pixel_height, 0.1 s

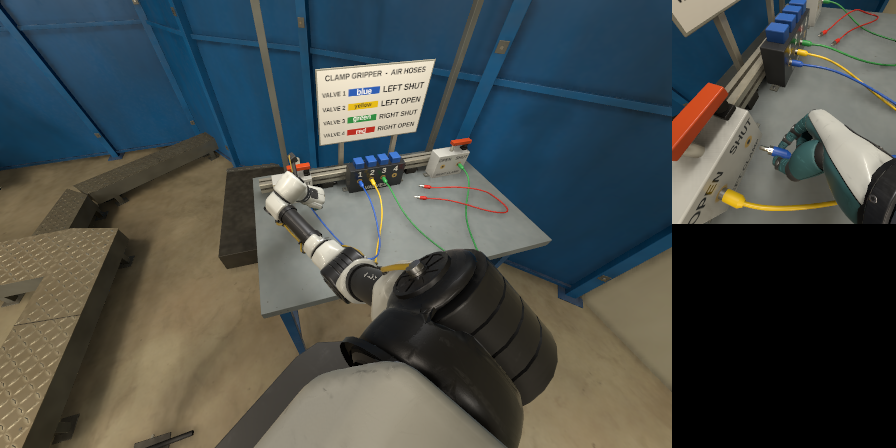R -107 619 654, -37 81 45, 92 25 30, 4, tips 16 33 124, 16 59 126, 7 45 63, -10 43 56, -22 41 51. Base. Head -48 49. Camera 688, 0 76 65, 100 0 0

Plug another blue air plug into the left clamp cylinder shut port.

R306197065490502497496t502515495i502486495m500500500r500500500l501499500 B500500500
